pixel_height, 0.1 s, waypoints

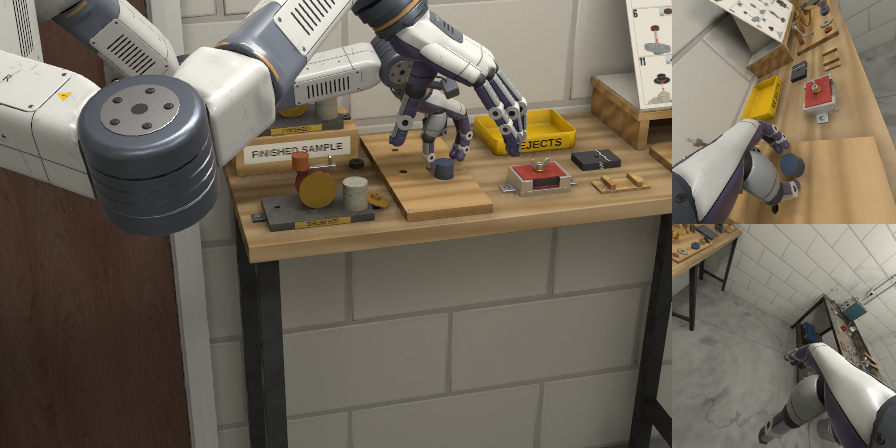R 116 415 997, 0 100 0, 100 0 -9, 96, tips 15 -12 123, 21 106 124, 4 106 125, -13 107 122, -28 104 102. L 171 706 1605, 1 100 0, -74 0 -67, 48, tips 15 -15 125, 23 -78 125, 6 -78 126, -10 -40 66, -21 -39 60. Base. Camera 757, -1 46 89, 100 2 0

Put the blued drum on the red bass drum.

R454135342t500500500 L443163039500499500501t500500500i500500500m500500500r500500500l500500500 B500500500
